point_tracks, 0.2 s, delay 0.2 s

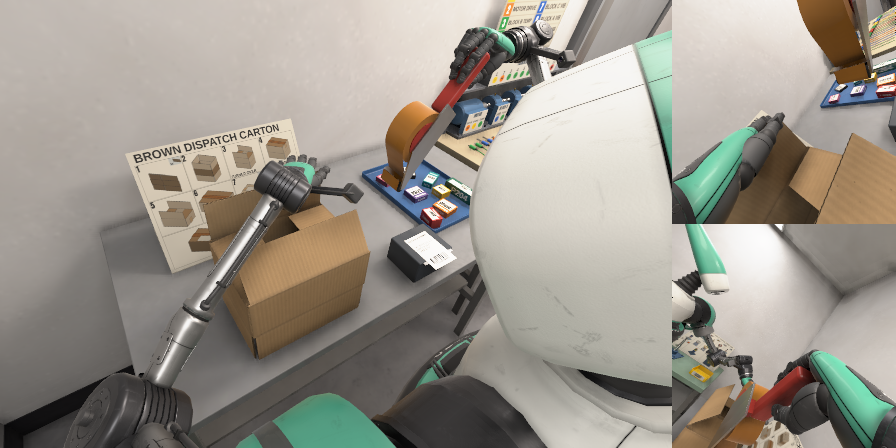R 240 -278 660, -69 72 11, -48 -35 -80, 17, tips 14 28 124, 24 59 125, 6 61 126, -10 43 56, -22 41 51. L -66 -42 704, -6 50 86, -5 86 -51, 29, tips 55 -104 74, 27 -143 97, 5 -153 102, -18 -145 97, -40 -121 88. Base. Camera 692, 7 -74 -66
0: (505.9, 30.2, 0.647)
1: (461.5, 85.1, 0.675)
2: (457.8, 71.8, 0.645)
3: (0.014, 0.028, 0.124)
4: (0.024, 0.059, 0.125)
5: (0.006, 0.061, 0.126)
6: (-0.010, 0.043, 0.056)
7: (-0.022, 0.041, 0.051)
10: (301.6, 164.5, 0.601)
11: (301.4, 212.6, 0.692)
12: (303.9, 192.7, 0.716)
13: (0.055, -0.104, 0.074)
14: (0.027, -0.143, 0.097)
15: (0.005, -0.153, 0.102)
16: (-0.018, -0.145, 0.097)
17: (-0.040, -0.121, 0.088)
base: (0.000, 0.000, 0.000)

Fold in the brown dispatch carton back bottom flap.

0: (506.3, 30.0, 0.647)
1: (460.9, 81.8, 0.668)
2: (458.8, 73.9, 0.650)
3: (0.018, 0.054, 0.115)
4: (0.022, 0.048, 0.122)
5: (0.005, 0.047, 0.119)
10: (306.8, 179.8, 0.601)
11: (306.0, 225.6, 0.693)
12: (308.3, 205.2, 0.717)
13: (0.055, -0.104, 0.075)
16: (-0.018, -0.145, 0.098)
17: (-0.040, -0.123, 0.085)
